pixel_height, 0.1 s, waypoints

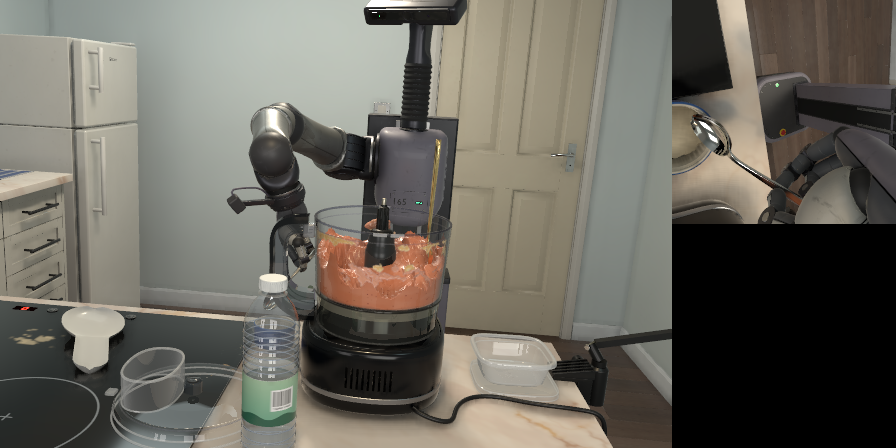R -33 303 1014, 47 79 -40, -9 50 86, 0, tips 15 31 90, 16 43 91, 6 38 55, -8 35 48. Camera 408, 1 21 98, 100 -5 0

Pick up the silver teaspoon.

R305281087t500502498i500498498m500500500r500500500
